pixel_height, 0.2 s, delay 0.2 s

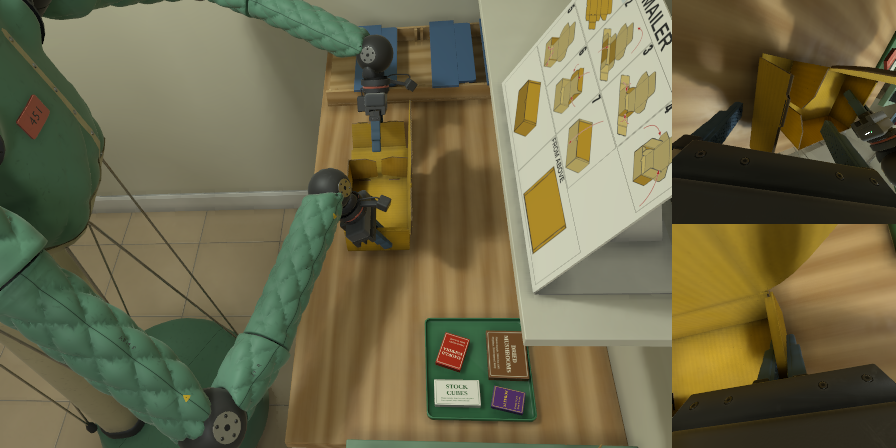R -21 1126 806, 50 87 -3, -6 0 -100, 9. L -25 1085 1070, -4 81 -58, -5 -58 -81, 110. Base. Camera 1161, -9 79 61, 99 12 0

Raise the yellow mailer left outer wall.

R385239034500500500491 L377146080469500501500 B500500500
